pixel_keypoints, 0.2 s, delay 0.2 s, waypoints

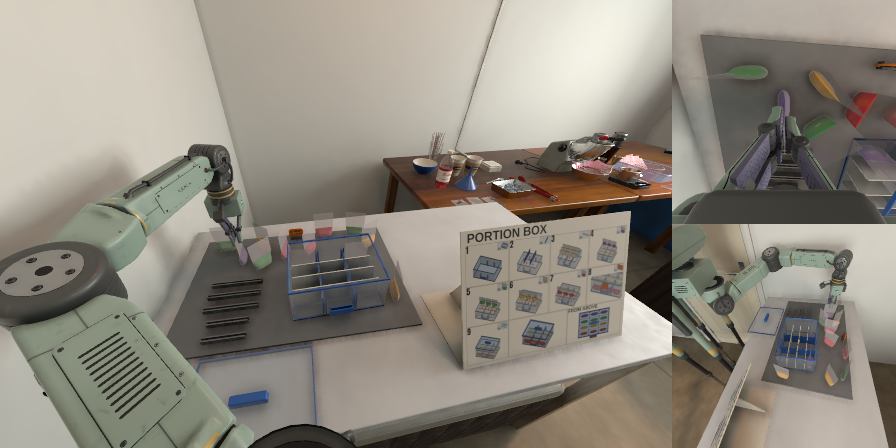R -302 42 683, 0 80 60, 98 -12 17, 2. Base. Camera 542, 0 -80 -60

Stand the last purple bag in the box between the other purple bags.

R388464489396516490404514490 B500500500
